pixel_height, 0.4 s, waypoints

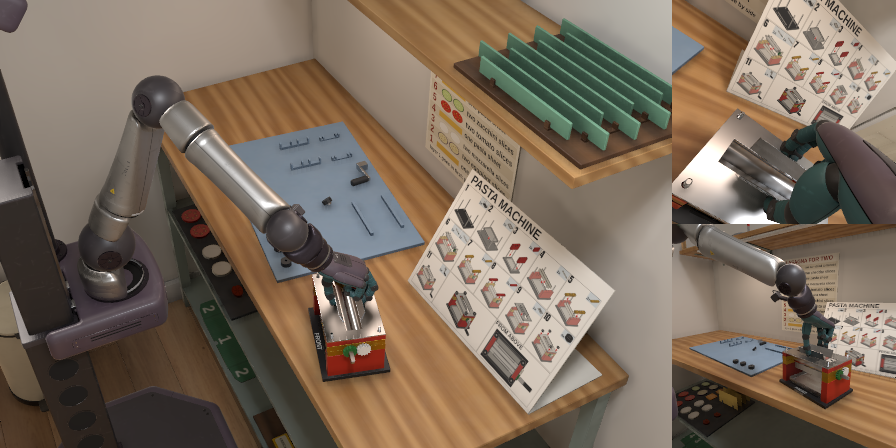R 11 1160 1126, 1 100 -1, 99 0 17, 42, tips 15 17 124, 23 73 125, 6 74 126, -10 43 56, -22 42 51. Base. Camera 1290, -1 65 76, 100 1 0

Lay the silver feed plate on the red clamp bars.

R347297129500500500526t500488500i500516500m500514500r500500504l501498505
